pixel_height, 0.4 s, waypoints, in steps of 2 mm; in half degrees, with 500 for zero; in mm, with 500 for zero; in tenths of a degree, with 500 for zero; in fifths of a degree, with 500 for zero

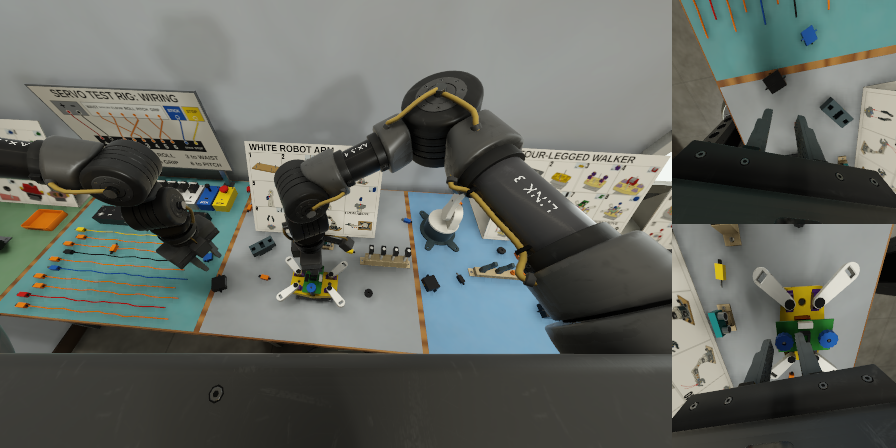R -59 561 259, 0 100 0, 8 0 -100, 31. L -325 526 256, 1 100 0, 48 0 88, 32. Base. Head 0 55. Camera 1471, 0 82 57, 100 0 0

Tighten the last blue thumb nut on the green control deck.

R313263455500384500500 L209259473
